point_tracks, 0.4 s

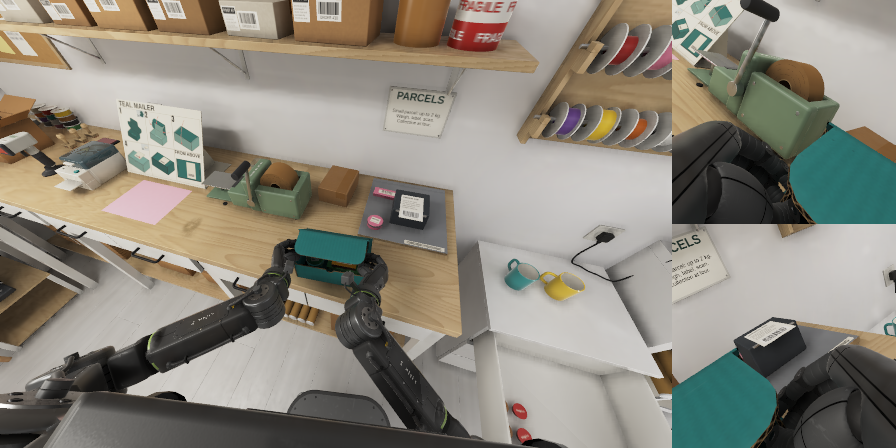R 74 94 597, -32 -34 88, 93 -27 24, 3, tips 14 36 102, 17 54 104, 4 51 105, -11 48 102, -23 49 92. L -94 67 620, 64 -18 75, 70 54 -47, 4, tips 13 -38 102, 18 -56 105, 3 -53 105, -11 -49 102, -23 -52 92. Base. Head 6 49. Camera 1483, 0 -66 -75
0: (386.5, 284.4, 0.491)
1: (358.8, 259.6, 0.594)
2: (366.7, 256.8, 0.599)
3: (0.014, 0.036, 0.102)
4: (0.017, 0.054, 0.104)
5: (0.004, 0.051, 0.105)
6: (-0.011, 0.048, 0.102)
7: (-0.023, 0.049, 0.092)
10: (263.0, 260.4, 0.531)
11: (304.0, 249.9, 0.615)
12: (298.5, 244.7, 0.626)
13: (0.013, -0.038, 0.102)
14: (0.018, -0.056, 0.105)
15: (0.003, -0.053, 0.105)
16: (-0.011, -0.049, 0.102)
17: (-0.023, -0.052, 0.092)
base: (0.000, 0.000, 0.000)
head: (0.098, 0.851)

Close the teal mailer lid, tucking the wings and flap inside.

0: (386.4, 285.7, 0.493)
1: (359.1, 261.2, 0.597)
2: (365.8, 258.8, 0.602)
3: (0.015, 0.046, 0.097)
4: (0.017, 0.046, 0.102)
5: (0.004, 0.045, 0.104)
7: (-0.023, 0.048, 0.091)
10: (263.3, 261.6, 0.534)
11: (303.5, 251.1, 0.619)
12: (299.1, 246.8, 0.629)
13: (0.015, -0.048, 0.098)
14: (0.017, -0.046, 0.102)
15: (0.003, -0.049, 0.104)
16: (-0.011, -0.048, 0.102)
